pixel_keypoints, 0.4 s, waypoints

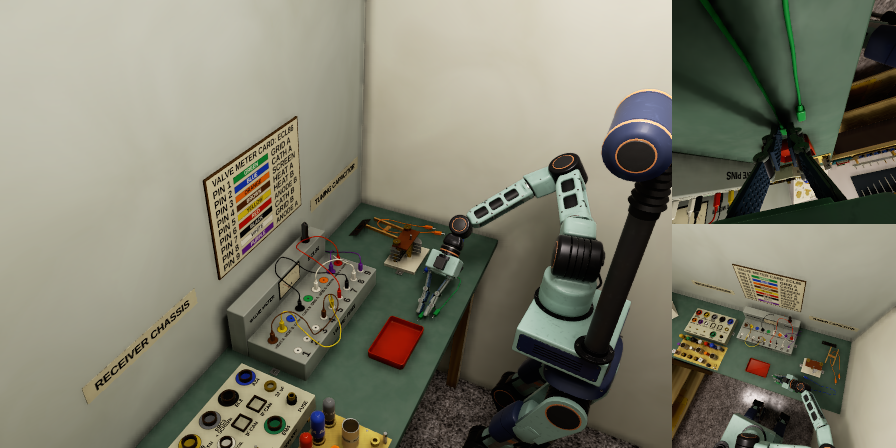R 275 263 1747, -42 90 -8, 81 33 -49, 11. Base. Camera 1226, 0 -83 -56

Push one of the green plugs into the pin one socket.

R603562491585613490590617493 B500500500
